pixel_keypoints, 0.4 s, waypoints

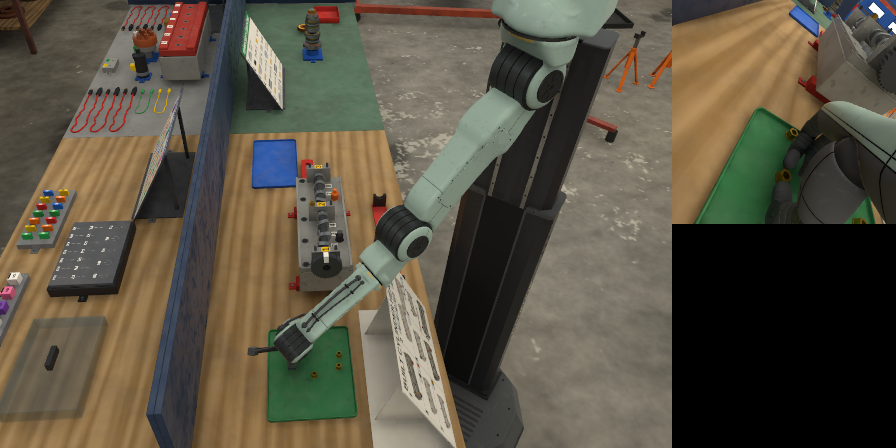R -111 348 1464, -2 74 67, 5 -67 74, 8, tips 22 37 129, 24 76 130, 8 52 89, -14 48 80. Base. Camera 1247, 2 -74 -67

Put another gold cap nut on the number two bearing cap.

R456653500457699502458689498t500504500i500492500m500500500r500500500 B500500500
